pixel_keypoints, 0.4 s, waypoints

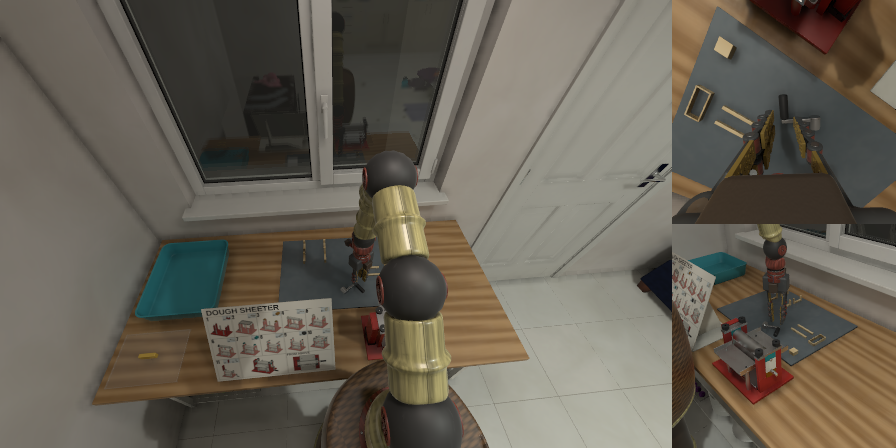R 97 232 1154, 0 68 74, -77 47 -43, 31. Base. Camera 1094, 0 -67 -74

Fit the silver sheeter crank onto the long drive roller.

R523567533525585531517594531 B500500500
